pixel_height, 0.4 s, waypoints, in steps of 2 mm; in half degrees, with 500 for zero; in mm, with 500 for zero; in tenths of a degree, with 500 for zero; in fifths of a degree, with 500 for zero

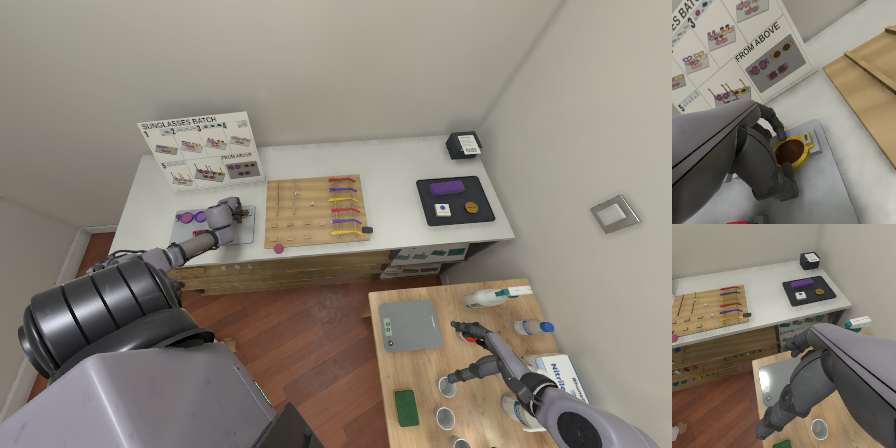R 268 583 -41, -57 82 -3, 44 34 83, 96, tips 15 -12 123, 26 105 124, 5 106 125, -16 106 122, -40 102 103. L -417 885 460, 1 100 3, 32 2 -95, 20, tips 15 -22 108, 23 -69 110, 5 -45 64, -12 -43 57, -28 -40 51. Base. Head 46 65. Camera 1727, 0 91 42, 100 0 0

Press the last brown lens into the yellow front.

R455350572t500500500i500500500r500500500 L239212423497505501490t500492500i499505500m500501510r500503509l501502508 B500500500
